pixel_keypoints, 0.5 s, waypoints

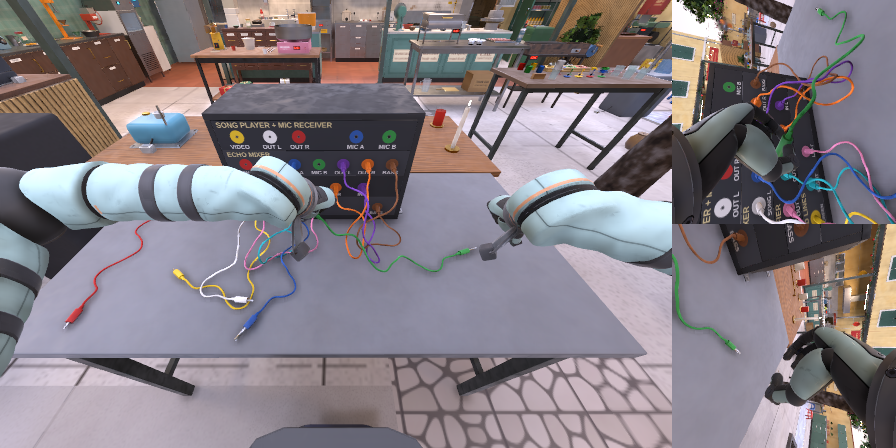R 333 13 441, 53 55 64, -3 -75 67, 14, tips 15 21 90, 15 58 92, 5 37 62. L -48 -23 480, -30 29 91, -78 48 -41, 2, tips 15 -28 90, 15 -48 92, 5 -38 53. Base. Head 0 35. Camera 520, 0 -70 -71

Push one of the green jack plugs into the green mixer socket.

R664450500672520495661497504t500500500i500501499m500500500 L475406578477444585483444567t502482489i504518487m500501501 B500500500 E499500
